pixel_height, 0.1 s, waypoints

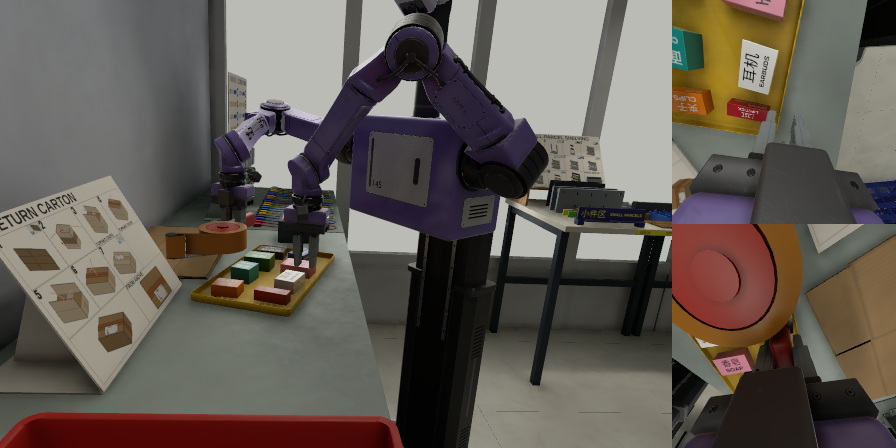R -243 316 1075, 0 100 0, -95 0 30, 26. L -52 339 951, 0 100 0, 97 0 -23, 24. Base. Camera 438, 1 25 97, 100 -5 0

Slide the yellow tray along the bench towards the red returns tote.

R233230124500500501490 L304268079500500500500 B501500500
